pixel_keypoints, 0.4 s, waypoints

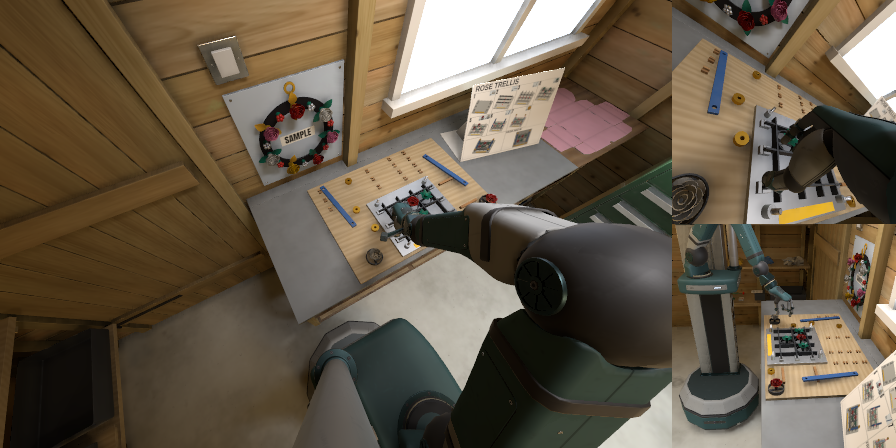R 200 4 757, 2 44 90, 4 -90 44, 32, tips 15 14 124, 16 79 125, 6 44 74. Base. Head 63 63. Camera 1585, 0 -46 -89

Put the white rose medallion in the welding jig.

R550510454543546456540519464t500500500i500500500m500500499 B500500500
